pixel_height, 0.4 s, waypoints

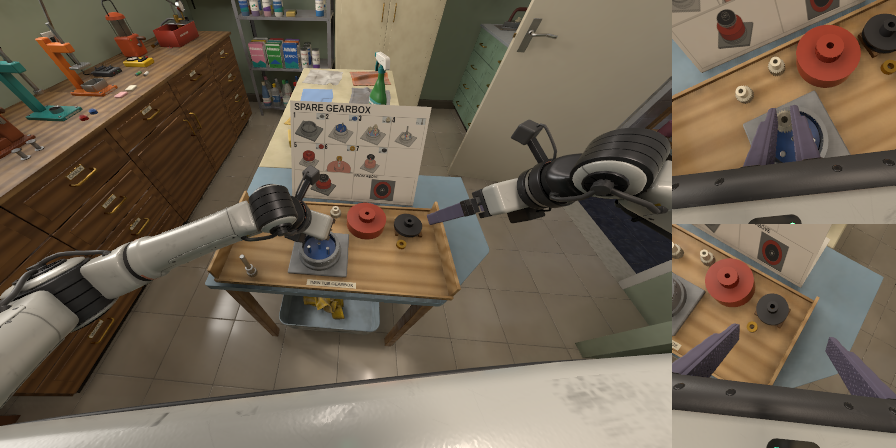R 281 384 333, -15 87 48, 96 0 29, 128. L -42 476 359, 21 84 50, 92 0 -38, 19. Base. Head -5 52. Camera 573, 0 79 61, 100 0 0

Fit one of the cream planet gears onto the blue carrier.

L319228087500500500481
